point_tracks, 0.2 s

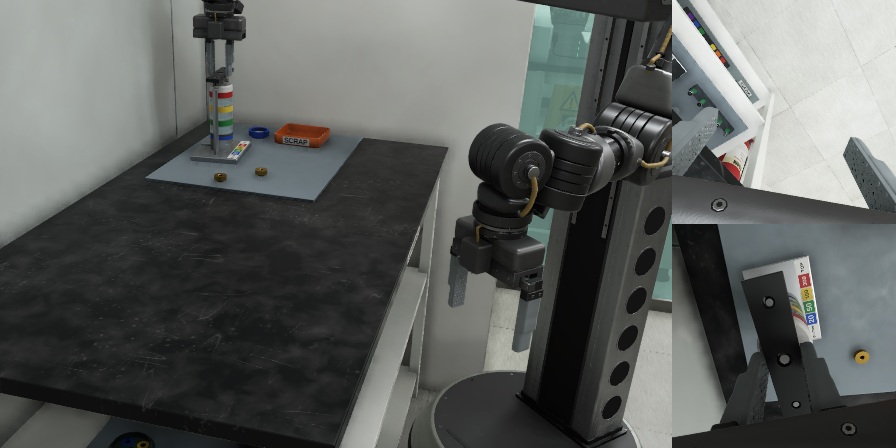R -267 -355 1707, -5 92 39, 99 9 -9, 29. L 191 118 932, -4 92 39, 51 36 -78, 110. Base. Camera 1348, 4 -92 -39
0: (218.5, 15.4, 1.660)
1: (208.9, 68.2, 1.709)
2: (229.7, 69.7, 1.705)
10: (498.8, 229.6, 0.885)
11: (523.2, 341.9, 0.881)
12: (453.6, 294.4, 0.983)
base: (0.000, 0.000, 0.000)

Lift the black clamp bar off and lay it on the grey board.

0: (221.7, 5.6, 1.650)
1: (213.3, 59.1, 1.699)
2: (231.5, 60.4, 1.696)
10: (499.1, 229.7, 0.884)
11: (523.4, 341.9, 0.881)
12: (453.8, 294.5, 0.983)
